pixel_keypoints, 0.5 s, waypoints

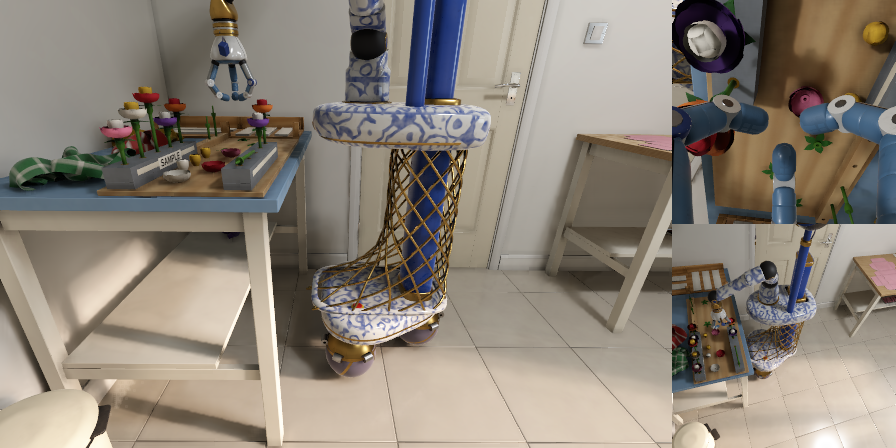R -269 -328 873, 1 92 40, -94 -13 31, 26, tips 0 -21 133, 18 11 132, -18 10 132. Base. Camera 1015, 1 -92 -39

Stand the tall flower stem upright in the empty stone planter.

R384276639397341631381341631t500500500i500500500m500500500
